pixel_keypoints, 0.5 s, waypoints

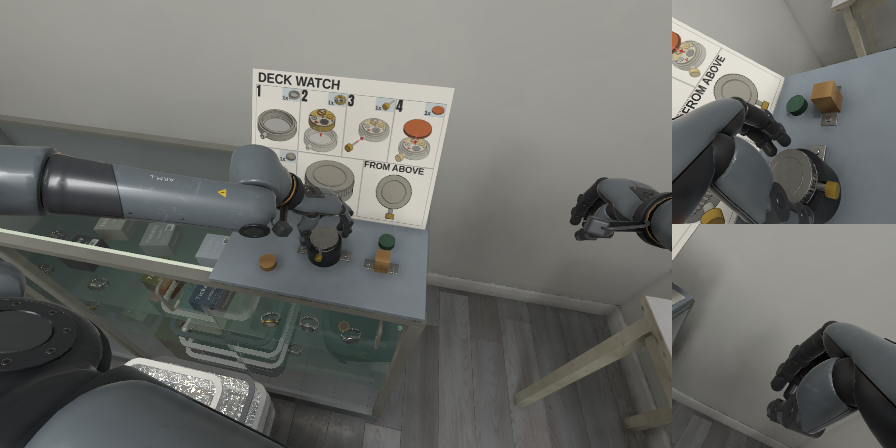R 398 4 533, 7 47 88, 29 -85 43, 8, tips 17 34 123, 25 59 124, 6 59 125, -14 59 121. L -22 24 672, 1 65 76, -89 35 -30, 65, tips 17 -6 124, 27 -87 125, 6 -87 125, -13 -40 66. Base. Head 22 50. Camera 592, 0 -64 -77

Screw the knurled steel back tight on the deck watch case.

R798438500744515498744489502t500500500i500500500r500500500 L486452500477537483500492519t500500500i500500500m500500500r500500500 B500500500
